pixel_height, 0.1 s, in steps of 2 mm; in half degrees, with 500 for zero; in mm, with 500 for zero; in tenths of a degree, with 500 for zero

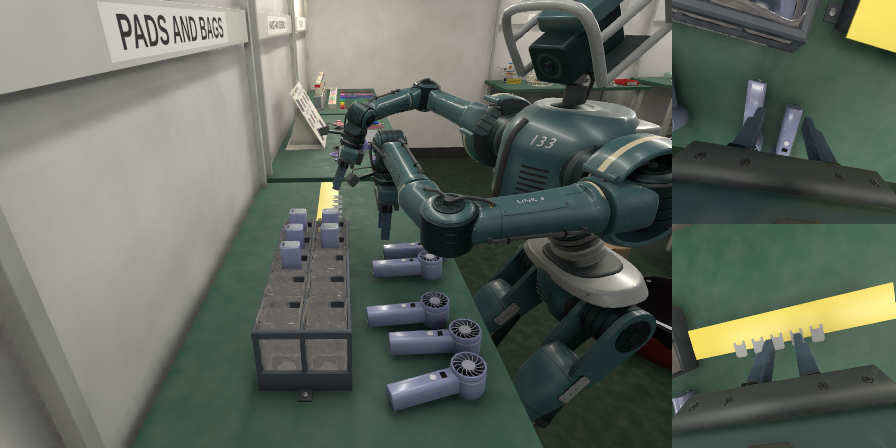R -7 424 1106, -34 94 0, 2 0 100, 28. L 107 449 862, -3 100 0, 1 0 100, 52. Base. Camera 1351, -1 45 89, 100 2 0

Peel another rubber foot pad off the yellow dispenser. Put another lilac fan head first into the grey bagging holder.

R337183456500500500500 L386227449500500481500 B500500500
